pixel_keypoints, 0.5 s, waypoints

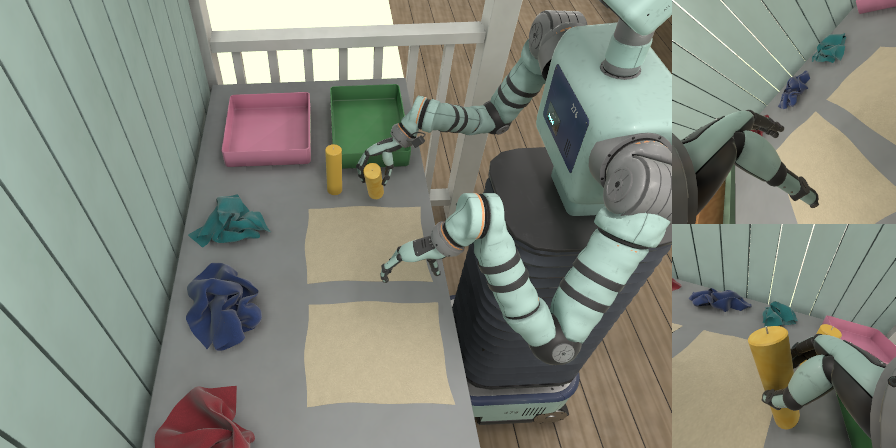R 96 -112 1339, -10 93 36, -97 -17 16, 37, tips 13 15 105, 18 64 105, 3 65 106. L 146 95 1031, 2 65 76, 100 -5 1, 81, tips 13 10 103, 18 -89 104, 3 -90 105. Base. Camera 1067, -2 -65 -76

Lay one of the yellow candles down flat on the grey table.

R542389454547453483530451479t501508499i499496500m500496499 L579513500 B500500500
